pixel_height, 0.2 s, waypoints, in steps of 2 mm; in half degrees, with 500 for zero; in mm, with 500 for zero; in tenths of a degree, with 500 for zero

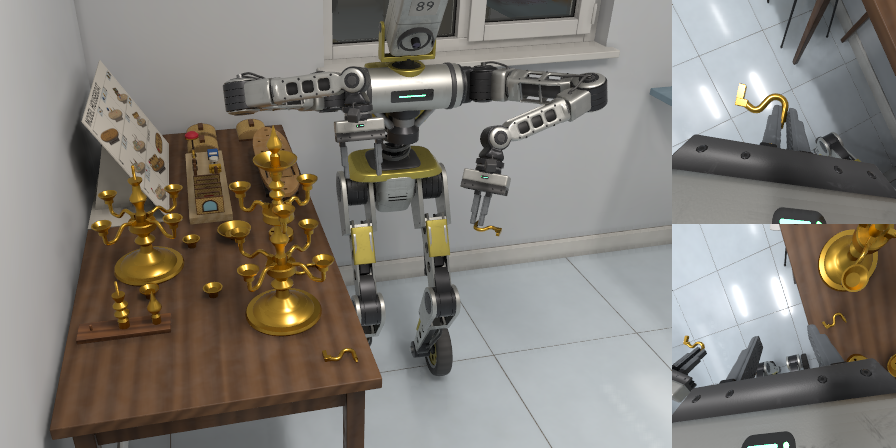R 56 692 1458, 8 94 -33, -99 5 -11, 64. L 345 852 1508, -22 87 -45, -90 0 44, 9. Base. Camera 1743, 0 50 87, 100 1 0

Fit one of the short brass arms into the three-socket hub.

R361171525500500500500 L477219446500500500491 B518499461
